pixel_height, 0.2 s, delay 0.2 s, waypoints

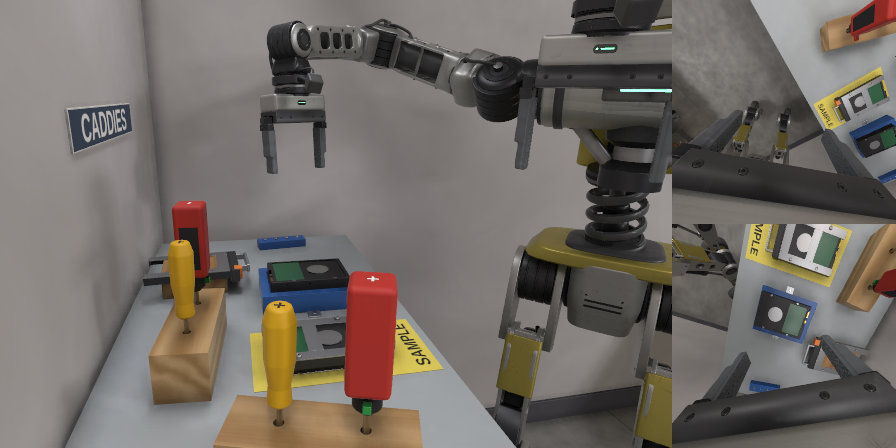R -69 120 796, 6 100 -6, -73 0 -69, 99. L 256 60 446, 0 100 0, -85 0 53, 110. Base. Camera 376, 1 28 96, 100 -2 0

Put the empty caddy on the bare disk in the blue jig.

R271181216498438498498 L586162316 B500500500
